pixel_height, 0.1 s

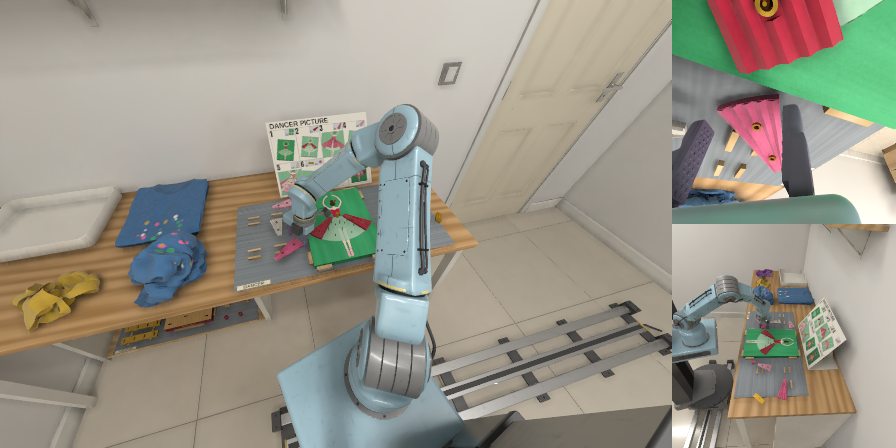R -110 624 501, -10 99 -12, 79 1 -61, 59. Base. Camera 665, 0 73 68, 100 0 0

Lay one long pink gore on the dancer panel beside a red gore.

R303243025501500501500
